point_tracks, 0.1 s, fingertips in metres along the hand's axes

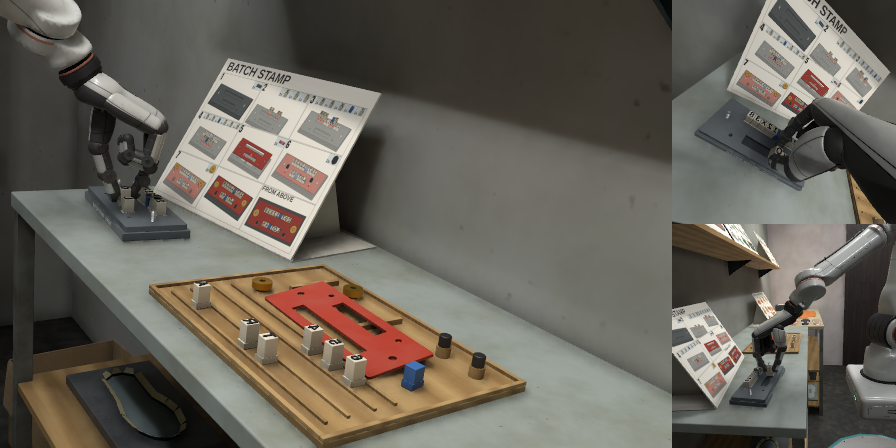R -344 -59 1255, -12 96 27, 87 -3 49, 0, tips 29 50 177, 30 84 178, 7 58 91, -14 53 83, -30 53 77. Base. Camera 388, 12 -95 -27
0: (128.4, 114.3, 1.223)
1: (119.0, 187.3, 1.250)
2: (131.3, 187.2, 1.260)
3 thumb: (0.029, 0.050, 0.177)
4 index: (0.030, 0.084, 0.178)
5 middle: (0.007, 0.058, 0.091)
6 ring: (-0.014, 0.053, 0.083)
7 little: (-0.030, 0.053, 0.077)
base: (0.000, 0.000, 0.000)

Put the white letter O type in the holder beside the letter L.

0: (129.0, 116.2, 1.225)
1: (119.6, 189.0, 1.251)
2: (131.9, 188.9, 1.261)
3 thumb: (0.030, 0.054, 0.176)
4 index: (0.030, 0.080, 0.177)
6 ring: (-0.014, 0.054, 0.083)
7 little: (-0.029, 0.053, 0.078)
